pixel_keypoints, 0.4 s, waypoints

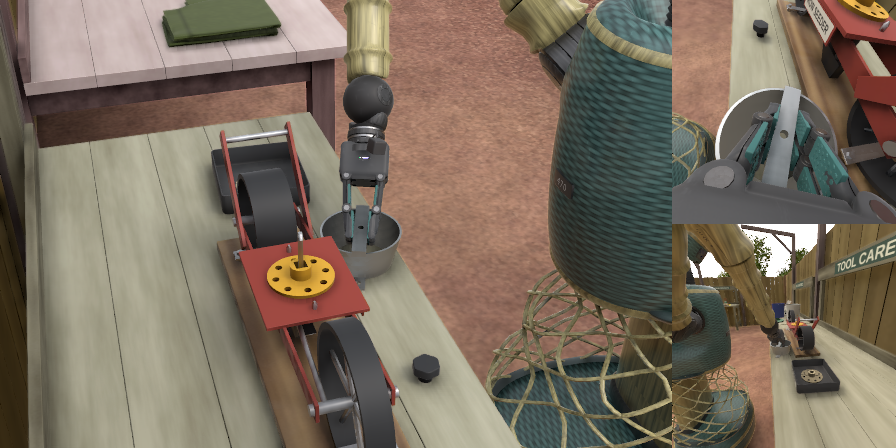R 41 12 1426, -6 97 -25, -100 -5 6, 22. Camera 861, 0 -83 -55

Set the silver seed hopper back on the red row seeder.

R527402498530505499517504498
